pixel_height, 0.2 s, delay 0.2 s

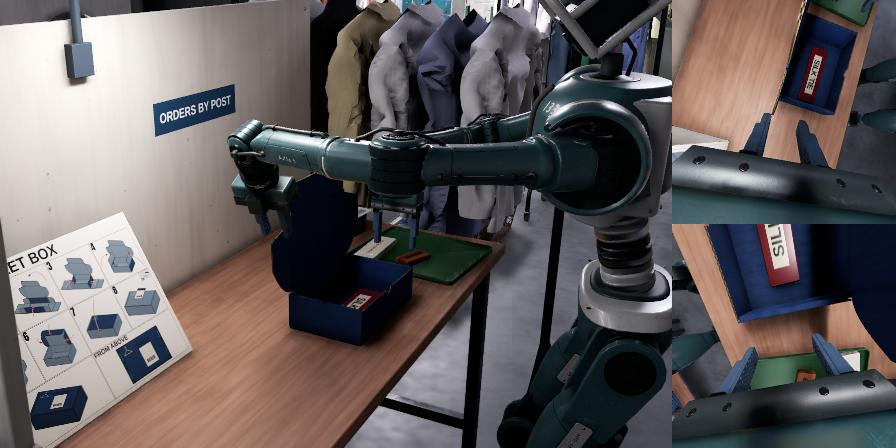R 140 622 1630, -3 100 -7, -89 1 45, 75. L -109 494 1351, 17 90 40, 92 0 -39, 36. Base. Camera 738, 0 34 94, 100 -1 0

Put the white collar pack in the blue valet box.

R387228107493497502500 L276228244 B500500500
